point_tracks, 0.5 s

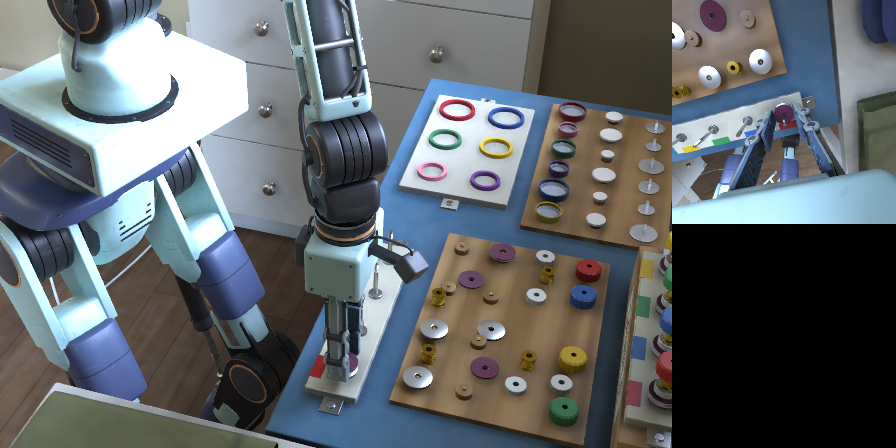R 9 146 1148, 0 79 62, -30 59 -75, 33. Base. Camera 873, 0 -78 -62
0: (343.6, 271.5, 1.073)
1: (349.6, 334.8, 1.167)
2: (336.1, 366.1, 1.128)
base: (0.000, 0.000, 0.000)

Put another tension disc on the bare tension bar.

0: (343.6, 273.6, 1.075)
1: (351.0, 333.8, 1.173)
2: (334.9, 371.2, 1.126)
